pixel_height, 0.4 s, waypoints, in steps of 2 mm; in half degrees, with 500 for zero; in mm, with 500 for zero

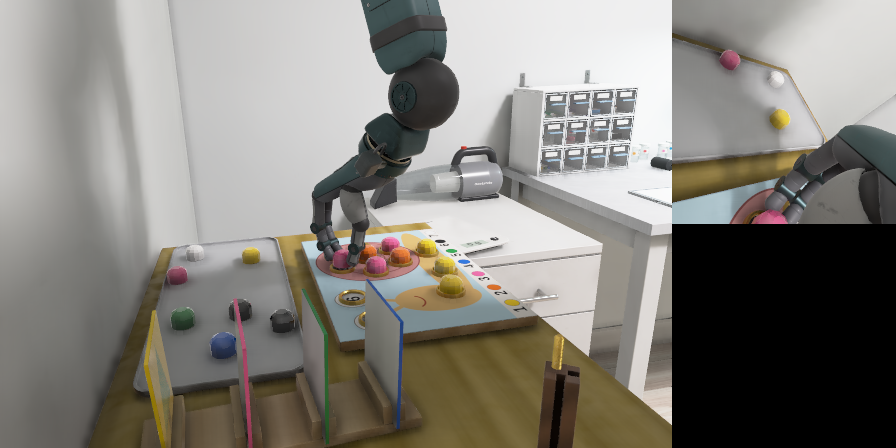R -3 246 647, -1 100 1, -73 -2 68, 19, tips 15 27 125, 22 62 125, 4 61 126. Camera 1085, -1 30 95, 100 4 0

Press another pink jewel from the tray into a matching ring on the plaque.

R340254418500500500485t500509498i500495499m501495498
